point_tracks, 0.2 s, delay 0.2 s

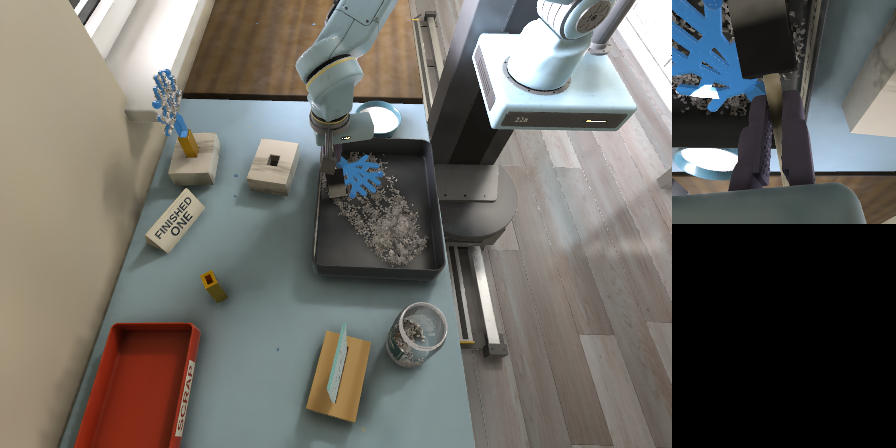R -12 -132 711, -1 51 86, -98 17 -11, 9. Base. Camera 614, 1 -51 -86
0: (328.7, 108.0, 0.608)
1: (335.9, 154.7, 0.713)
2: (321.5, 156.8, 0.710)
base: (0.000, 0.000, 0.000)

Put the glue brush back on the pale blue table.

0: (330.2, 108.6, 0.614)
1: (335.1, 154.2, 0.720)
2: (325.1, 155.1, 0.719)
